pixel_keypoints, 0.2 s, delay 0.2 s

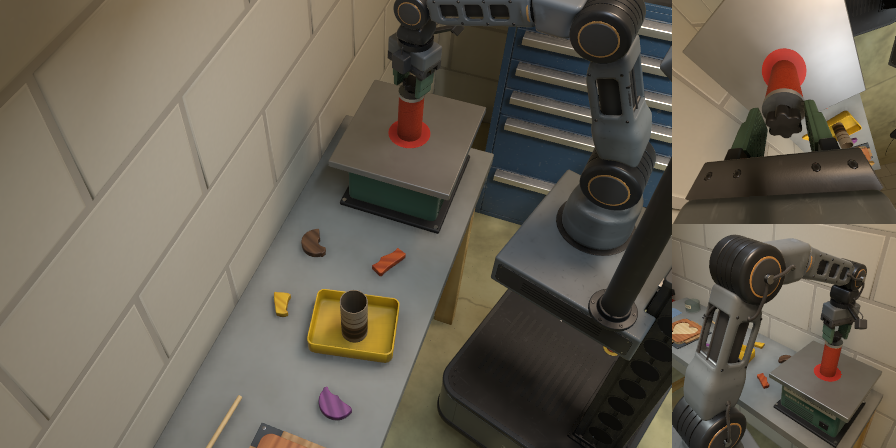R 155 -288 1457, 3 61 79, 69 56 -46, 48. Camera 1287, -4 -61 -79

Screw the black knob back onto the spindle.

R578215499572285492578291507
